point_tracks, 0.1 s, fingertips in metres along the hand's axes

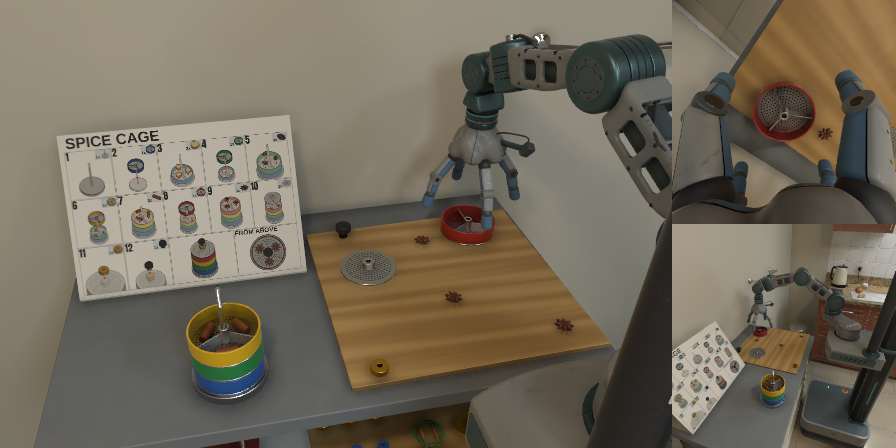R 273 -56 1236, 1 83 56, -99 8 -11, 160, tips 0 -92 158, 95 0 157, 0 90 158, -95 0 157. Base. Camera 744, -1 -83 -56
0: (477.1, 141.7, 1.169)
1: (512.8, 191.9, 1.246)
2: (426.5, 199.0, 1.227)
3 thumb: (0.000, -0.092, 0.158)
4 index: (0.095, 0.000, 0.157)
5 middle: (0.000, 0.090, 0.158)
6 ring: (-0.095, 0.000, 0.157)
base: (0.000, 0.000, 0.000)

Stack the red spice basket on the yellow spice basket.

0: (477.1, 141.7, 1.169)
1: (512.8, 191.9, 1.246)
2: (426.4, 199.0, 1.227)
3 thumb: (0.000, -0.094, 0.157)
4 index: (0.093, 0.000, 0.157)
5 middle: (0.000, 0.093, 0.157)
6 ring: (-0.093, 0.000, 0.157)
